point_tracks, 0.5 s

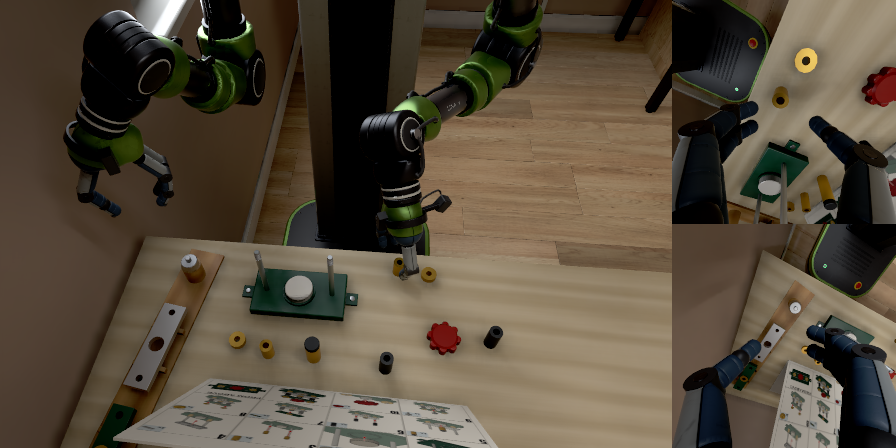R -297 -36 713, 1 60 80, 91 -34 24, 50, tips 0 -34 145, 12 33 147, -12 33 147. L 108 57 853, 2 60 80, 29 77 -57, 56, tips 0 37 145, 12 -36 147, -12 -36 147. Base. Camera 1542, -2 -59 -80
0: (103.1, 139.9, 0.617)
1: (111.7, 206.9, 0.705)
2: (159.0, 191.4, 0.721)
3: (0.000, -0.034, 0.145)
4: (0.012, 0.033, 0.147)
5: (-0.012, 0.033, 0.147)
10: (401.9, 213.8, 0.756)
11: (403.4, 272.5, 0.831)
12: (387.9, 238.2, 0.875)
13: (0.000, 0.037, 0.145)
14: (0.012, -0.036, 0.147)
15: (-0.012, -0.036, 0.147)
base: (0.000, 0.000, 0.000)

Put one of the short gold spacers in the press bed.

0: (103.1, 140.0, 0.617)
1: (111.5, 207.0, 0.705)
2: (159.1, 191.4, 0.721)
3: (0.000, -0.035, 0.145)
4: (0.012, 0.032, 0.147)
5: (-0.012, 0.032, 0.147)
10: (407.0, 216.0, 0.772)
11: (408.3, 273.5, 0.846)
12: (393.0, 239.5, 0.890)
15: (-0.012, -0.037, 0.147)
